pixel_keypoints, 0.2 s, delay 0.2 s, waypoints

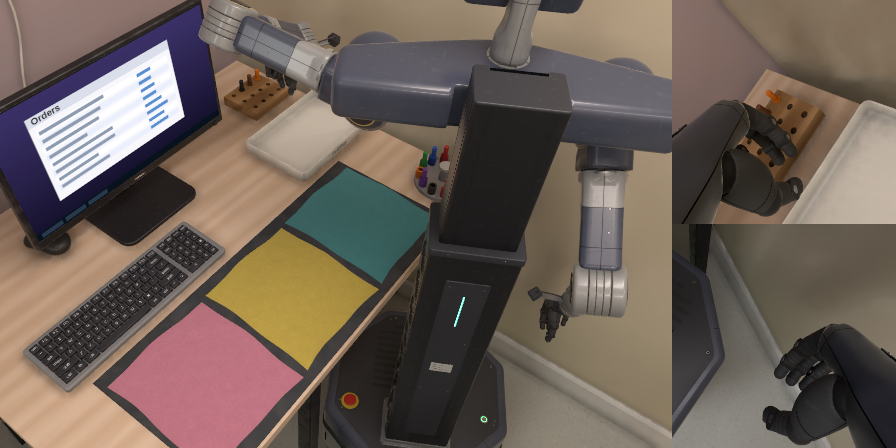R 533 270 1586, -8 85 52, 11 -51 86, 30, tips 15 24 125, 21 69 125, 4 69 125, -12 70 122, -28 72 109. L -127 -365 1666, -4 66 75, 46 68 -57, 19, tips 15 -30 125, 23 -64 125, 6 -64 125, -10 -40 66, -21 -39 59. Base. Camera 1843, 4 -67 -74

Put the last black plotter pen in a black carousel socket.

R721601500710666502707649498t500500500i500500499m500500501r500501500l501500500 L425217520431283517424269520t500501500i500500500m500500500r500500498l500500499
